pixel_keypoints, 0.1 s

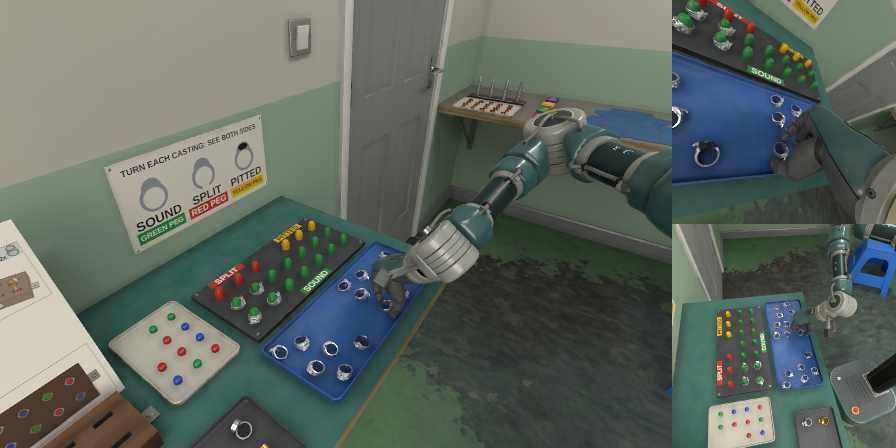R 99 156 732, -1 83 55, -48 -49 73, 18, tips 15 24 125, 15 70 126, 6 44 74, -10 40 66, -21 39 60. Base. Camera 550, 1 -84 -55

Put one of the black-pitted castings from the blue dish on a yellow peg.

R554546500553625503544609497t500502500i501497499m500500499r500500500l500500500 B500500500
